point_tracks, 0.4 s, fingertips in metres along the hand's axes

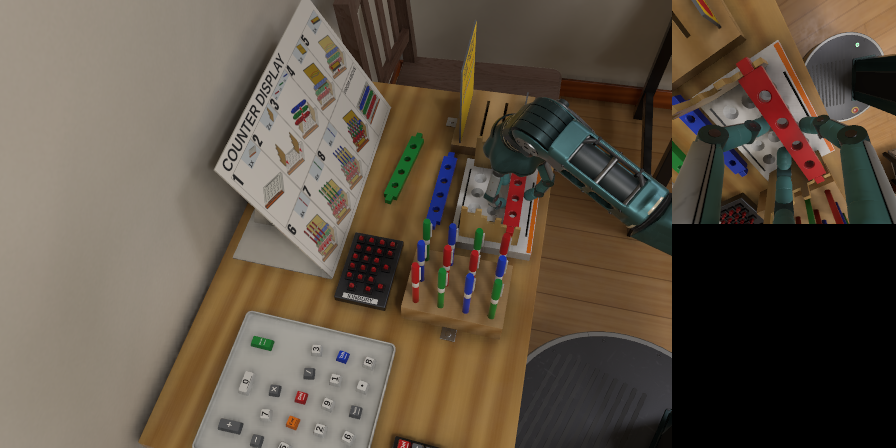R 302 -57 1064, 16 56 81, 23 78 -58, 39, tips 0 -28 152, 25 15 152, -23 13 152. Base. Camera 936, -11 -56 -82
0: (515.1, 144.0, 0.967)
1: (503.4, 177.4, 1.081)
2: (516.9, 203.0, 1.047)
3 thumb: (0.000, -0.028, 0.152)
4 index: (0.025, 0.015, 0.152)
5 middle: (-0.023, 0.013, 0.152)
base: (0.000, 0.000, 0.000)

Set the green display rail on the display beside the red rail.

0: (513.6, 131.0, 0.942)
1: (500.6, 164.6, 1.060)
2: (516.4, 194.4, 1.020)
3 thumb: (0.000, -0.032, 0.153)
4 index: (0.028, 0.016, 0.152)
5 middle: (-0.028, 0.016, 0.152)
